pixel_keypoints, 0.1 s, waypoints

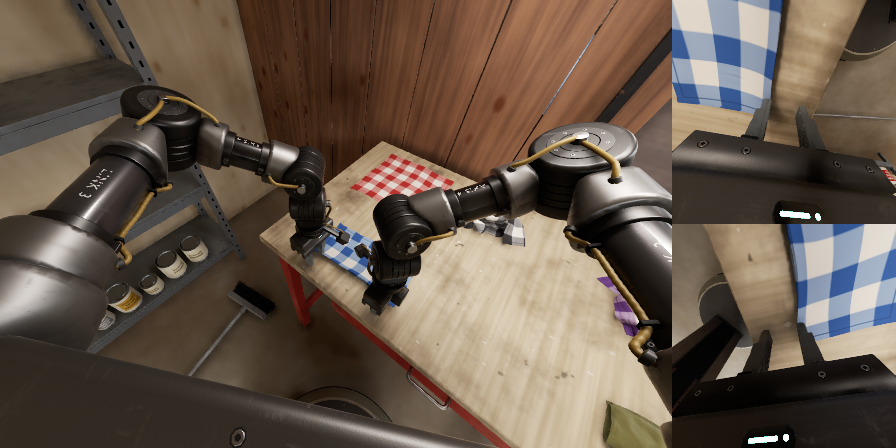R 108 193 620, 1 63 78, 63 -61 48, 36. L -57 87 707, 1 63 78, -63 60 -48, 36. Base. Camera 1446, 0 -64 -77

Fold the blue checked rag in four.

R550578493538624495548602491 L475506487472554491483538486 B500500500
